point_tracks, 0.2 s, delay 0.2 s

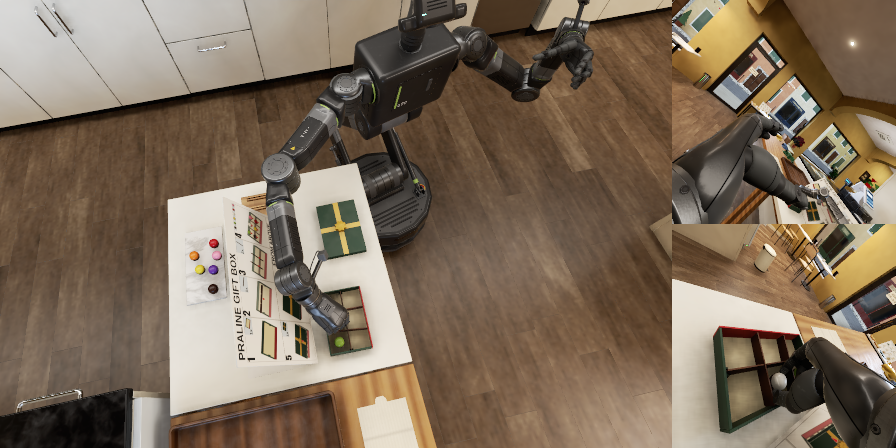R -1 272 1051, 3 54 84, 85 43 -31, 14, tips 15 27 125, 15 67 127, 7 45 64, -10 42 57, -22 42 52. L 564 -405 956, -84 47 -25, -52 -61 59, 96, tips 15 12 123, 21 -106 124, 4 -106 125, -13 -107 122, -28 -104 102. Base. Camera 1940, -4 -43 -90
0: (332.9, 304.8, 0.950)
1: (329.4, 317.0, 1.056)
2: (339.7, 323.2, 1.046)
3: (0.015, 0.027, 0.125)
4: (0.015, 0.067, 0.127)
5: (0.007, 0.045, 0.064)
6: (-0.010, 0.042, 0.057)
7: (-0.022, 0.042, 0.052)
10: (587.9, 47.5, 0.986)
11: (537.0, 56.3, 0.990)
12: (576.6, 72.8, 0.922)
13: (0.015, 0.012, 0.123)
14: (0.021, -0.106, 0.124)
15: (0.004, -0.106, 0.125)
16: (-0.013, -0.107, 0.122)
17: (-0.028, -0.104, 0.102)
base: (0.000, 0.000, 0.000)

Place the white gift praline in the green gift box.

0: (332.7, 304.1, 0.942)
1: (327.9, 315.6, 1.050)
2: (340.9, 323.5, 1.036)
3: (0.015, 0.020, 0.124)
4: (0.015, 0.071, 0.125)
5: (0.007, 0.046, 0.068)
6: (-0.010, 0.041, 0.061)
7: (-0.021, 0.040, 0.057)
10: (587.9, 47.5, 0.986)
11: (537.0, 56.3, 0.990)
12: (576.7, 72.8, 0.921)
